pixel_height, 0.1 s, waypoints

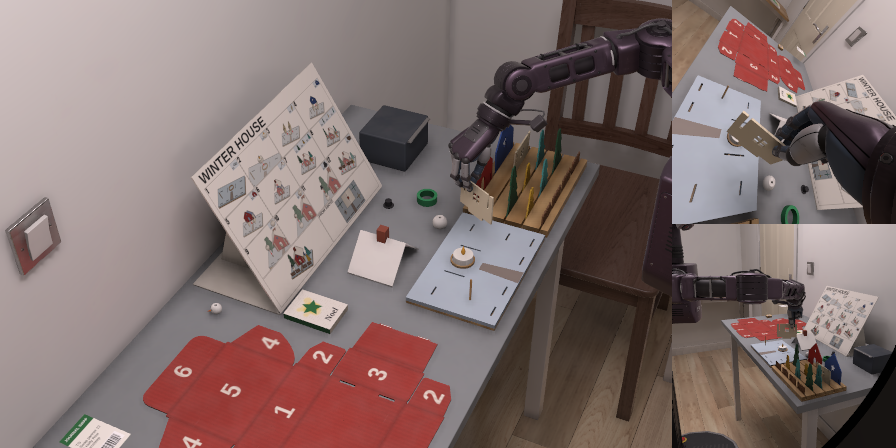R 194 1091 1449, -5 100 -3, -83 -6 -56, 0, tips 13 34 104, 20 46 105, 5 46 105, -9 35 47, -18 35 43. Base. Camera 1242, -3 63 78, 100 5 0

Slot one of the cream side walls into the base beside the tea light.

R459197144501473500500t501512496i499495498m500494497r500499501l501499500 B499500500
